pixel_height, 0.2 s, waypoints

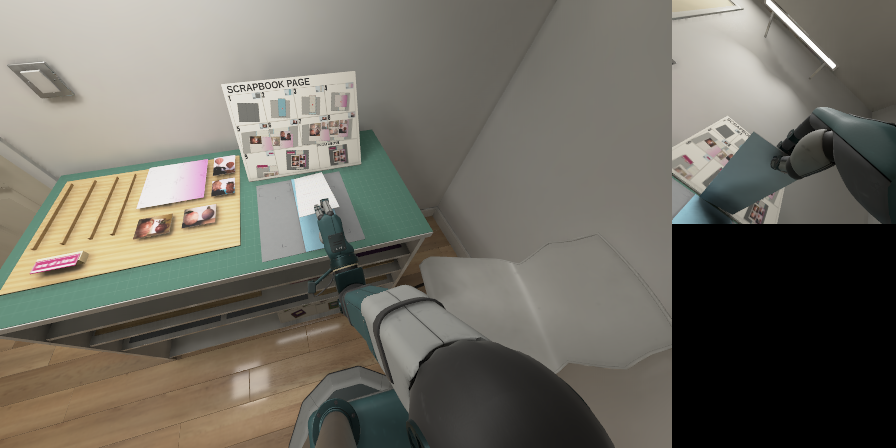R -41 444 356, -29 29 91, -9 -96 28, 0, tips 15 39 124, 21 51 126, 4 53 124. Base. Head 77 55. Camera 576, 0 82 57, 100 0 0

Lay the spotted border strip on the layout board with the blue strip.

R319209132500501500523t500487500i500517499m500512500 B500500500
